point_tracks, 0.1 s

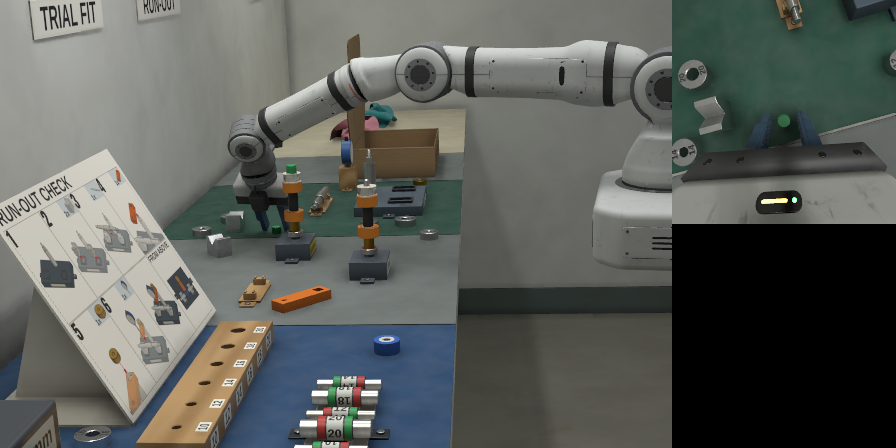R -121 0 2138, 20 72 67, 95 4 -32, 37. Camera 514, -5 -97 -23
0: (260.5, 178.5, 2.058)
1: (261.9, 222.3, 2.147)
2: (288.1, 223.3, 2.129)

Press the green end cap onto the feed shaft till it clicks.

0: (260.4, 177.9, 2.058)
1: (261.8, 221.8, 2.147)
2: (288.0, 222.8, 2.129)
